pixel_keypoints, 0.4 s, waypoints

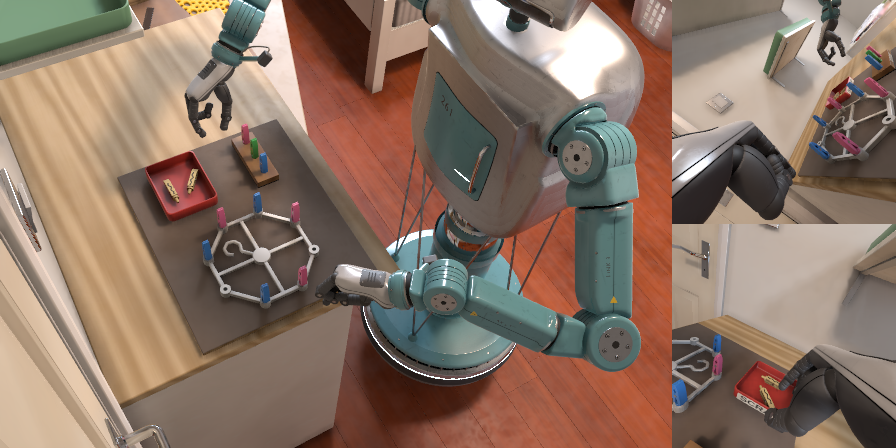R -250 -195 1457, 7 81 58, -87 33 -36, 18, tips 15 24 124, 15 70 125, 6 43 74. L -13 136 1257, -54 50 68, 82 48 30, 0, tips 21 -44 80, 17 -48 124, 6 -44 74. Base. Camera 1245, 6 -56 -82

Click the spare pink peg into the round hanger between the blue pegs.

R407275521417335538398343537t500500500i500501500m500500500 L530568500t500500500i500500500m500500501 B500500500
